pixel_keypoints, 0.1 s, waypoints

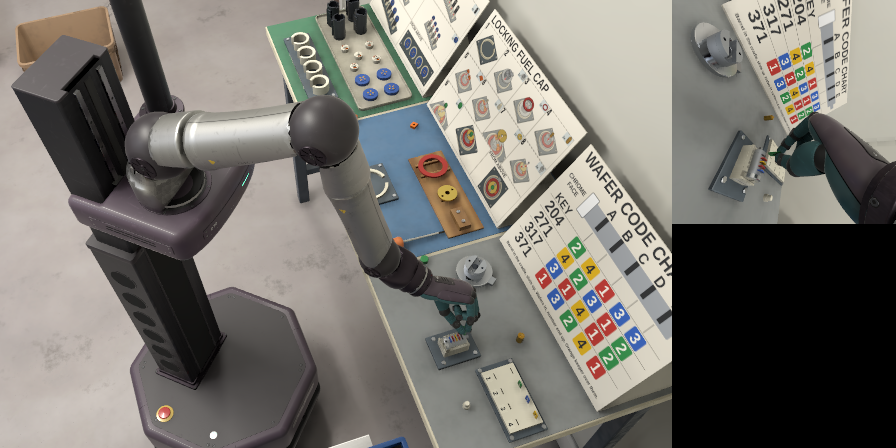R 248 202 1319, 30 89 33, 95 -32 -1, 0, tips 15 42 124, 17 55 125, 7 44 67, -10 41 60, -22 40 54. Base. Camera 1275, -3 -58 -81

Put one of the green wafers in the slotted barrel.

R610574501621656501630651501t501506498i501495498m500500500r500500500l500500500 B500500500
